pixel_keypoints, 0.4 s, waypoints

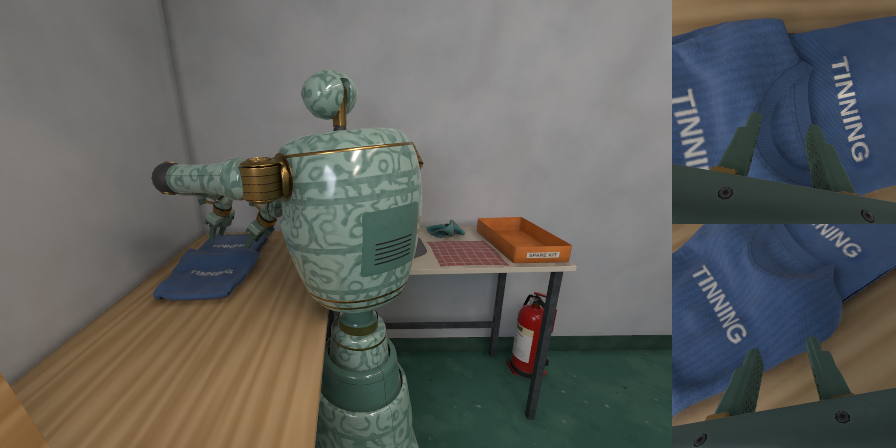R -320 66 1221, -51 64 58, 43 -39 81, 42. L -488 46 1303, -36 77 53, 43 -37 82, 43. Base. Camera 1357, -4 -95 -31

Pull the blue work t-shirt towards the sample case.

R428494499411530500421519500 L386481499386511499375520499 B500500490
